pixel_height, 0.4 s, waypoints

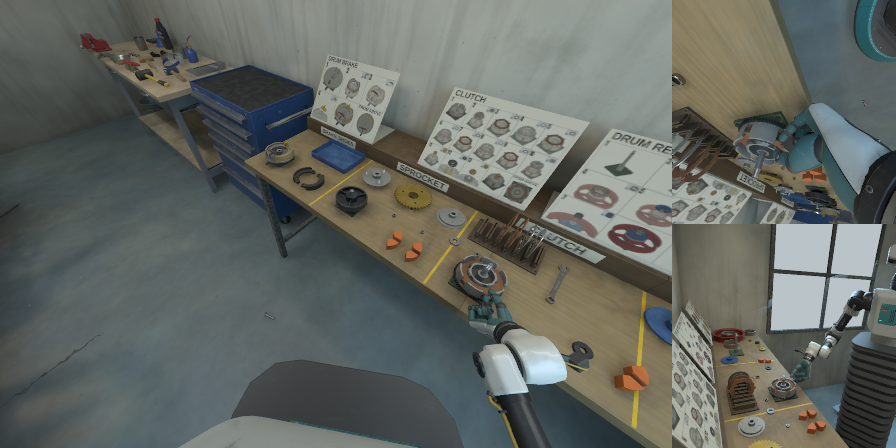R 410 620 282, 23 10 97, -9 99 -8, 4, tips 15 33 124, 16 62 125, 7 43 70, -10 41 61, -22 40 56. Base. Camera 678, 0 75 66, 100 0 0

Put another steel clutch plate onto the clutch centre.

R500288099503522522501t500500500i500500500m500500503r500500503l500500503 B500500500
